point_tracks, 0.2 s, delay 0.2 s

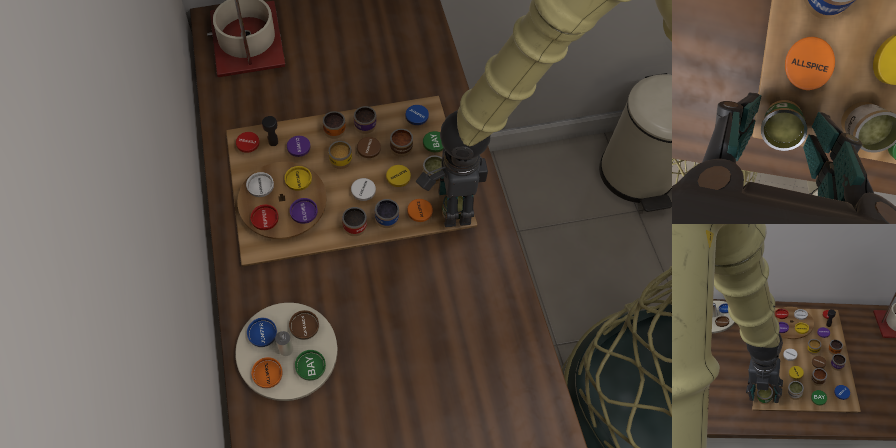R 237 -40 1507, 6 50 87, -9 -86 50, 64. Base. Camera 1341, -5 -50 -87
0: (459.0, 169.0, 1.403)
1: (457.4, 220.8, 1.486)
2: (450.4, 185.1, 1.528)
base: (0.000, 0.000, 0.000)

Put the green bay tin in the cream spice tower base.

0: (458.9, 168.7, 1.402)
1: (455.8, 213.5, 1.493)
2: (451.7, 191.4, 1.519)
